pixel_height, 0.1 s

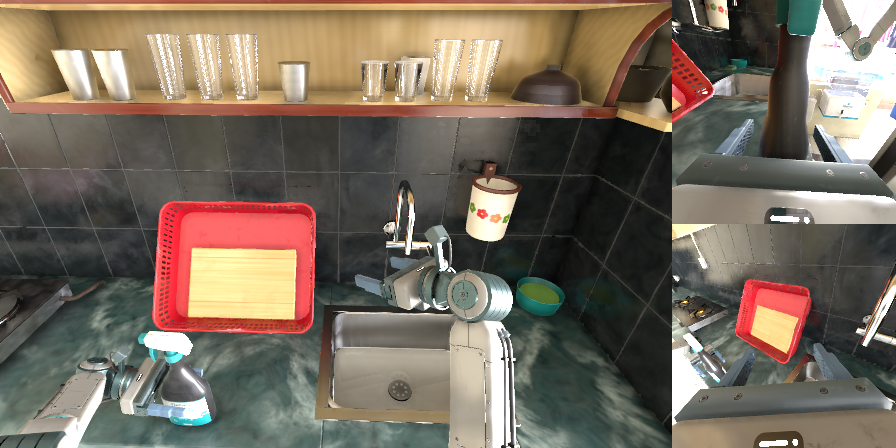R 85 404 536, -58 34 74, 78 0 62, 84. L -330 705 493, 98 17 -3, -3 0 -100, 86. Head 2 29. Camera 959, 0 49 87, 100 0 0

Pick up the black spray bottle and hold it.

R379271555 L188390253500500500497
